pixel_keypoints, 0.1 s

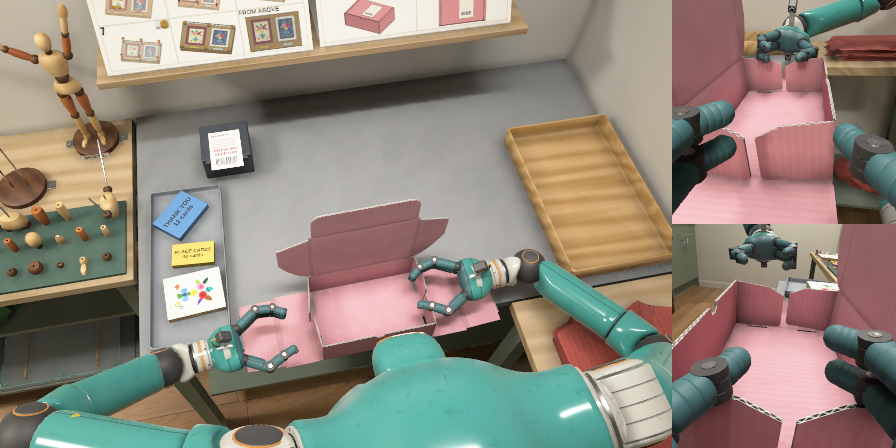R 175 139 1181, -98 21 -6, -22 -90 37, 44, tips 0 -29 145, 12 31 147, -12 33 146. L -101 212 1113, 94 -24 25, 33 85 -41, 58, tips 0 39 145, 12 -37 146, -12 -37 146. Base. Camera 1944, 1 -52 -85

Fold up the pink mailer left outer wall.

R637581504585611509580587500t500514496i500486497m500486497 L379733484446721493427665495t500500500i500500500m500500500 B500500500
